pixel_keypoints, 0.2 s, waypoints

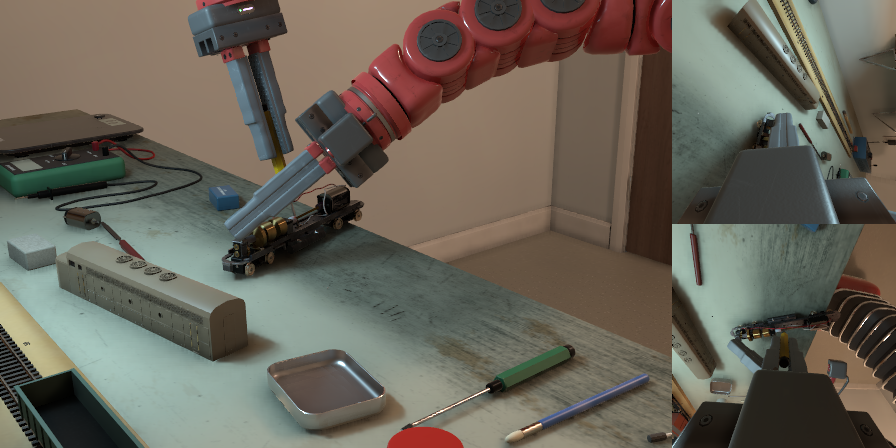R -60 -77 819, 28 95 17, 75 -32 58, 10. L -84 0 752, -76 65 -7, -63 -76 -14, 0. Camera 1140, -3 -95 -32

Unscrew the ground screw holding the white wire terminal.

R400199500427385502444377496 L507373501398488501412514501
